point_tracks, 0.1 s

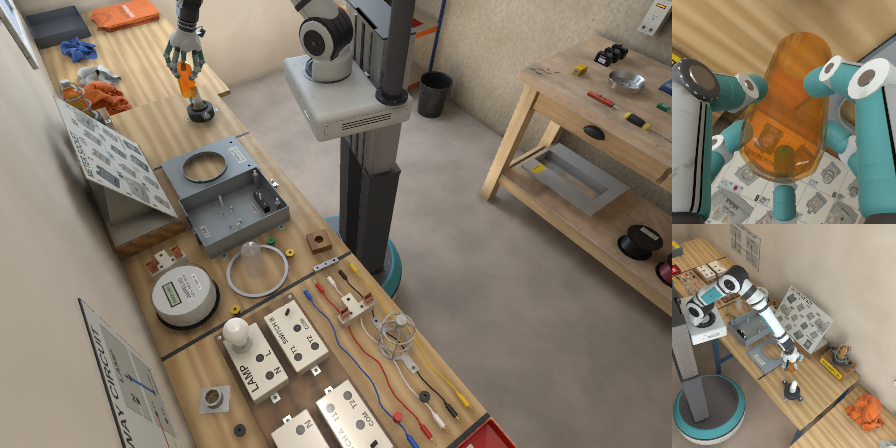R -541 -542 1403, -31 71 63, 30 70 -64, 53, tips 0 -32 146, 34 -11 146, 22 29 146, -20 29 146, -31 -10 146. Base. Camera 1889, 0 -62 -78
0: (185.0, 36.6, 1.327)
1: (182.3, 66.1, 1.426)
2: (183.4, 75.4, 1.379)
3: (0.000, -0.032, 0.146)
4: (0.034, -0.011, 0.146)
5: (0.022, 0.029, 0.146)
6: (-0.020, 0.029, 0.146)
7: (-0.031, -0.010, 0.146)
base: (0.000, 0.000, 0.000)

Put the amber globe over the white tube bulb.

0: (185.3, 29.1, 1.354)
1: (182.8, 59.3, 1.450)
2: (183.6, 66.4, 1.412)
3: (0.000, -0.021, 0.141)
4: (0.016, -0.004, 0.138)
5: (0.010, 0.013, 0.139)
6: (-0.009, 0.012, 0.138)
7: (-0.016, -0.001, 0.139)
